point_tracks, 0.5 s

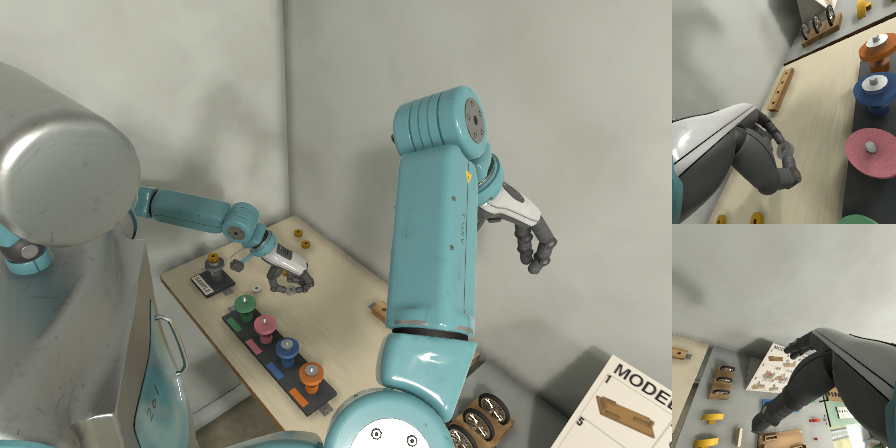R 189 51 580, -3 81 59, 98 -10 19, 96, tips 15 -12 123, 21 106 124, 4 106 125. L -107 164 1116, -3 80 59, -100 -2 -3, 10, tips 18 -29 106, 18 -64 108, 7 -45 64. Base. Camera 1670, 3 -81 -59
0: (511.6, 180.4, 0.510)
1: (443.6, 269.2, 0.569)
2: (528.7, 258.3, 0.591)
3: (0.015, -0.012, 0.123)
4: (0.021, 0.106, 0.124)
5: (0.004, 0.106, 0.125)
10: (288.8, 253.2, 1.045)
11: (283.9, 291.4, 1.116)
12: (296.5, 291.6, 1.117)
13: (0.018, -0.029, 0.106)
14: (0.018, -0.064, 0.108)
15: (0.007, -0.045, 0.064)
base: (0.000, 0.000, 0.000)

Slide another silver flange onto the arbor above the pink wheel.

0: (511.6, 180.3, 0.510)
1: (443.7, 269.3, 0.569)
2: (528.8, 258.2, 0.591)
10: (262.1, 274.7, 0.979)
11: (260.7, 314.1, 1.049)
12: (269.5, 314.8, 1.049)
13: (0.018, -0.033, 0.104)
14: (0.019, -0.057, 0.105)
15: (0.007, -0.045, 0.063)
